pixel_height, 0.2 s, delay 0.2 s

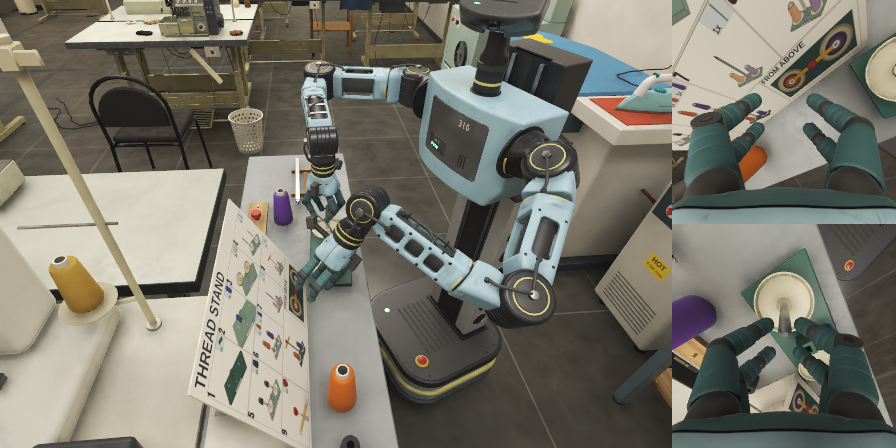R -28 659 806, 0 100 0, 88 0 -48, 20, tips 19 -18 131, 19 18 131, -19 18 131, -19 -18 131. L -40 624 522, -46 88 -11, 51 37 78, 46, tips 19 31 131, 19 -31 131, -19 -31 131, -19 31 131. Base. Camera 754, 0 66 76, 100 -1 0

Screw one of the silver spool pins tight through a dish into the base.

R330212096499382499499t500500500i500500500m500500500r500500500 L314284131500500500500t500500500i500500500m500500500r500500500 B500500500
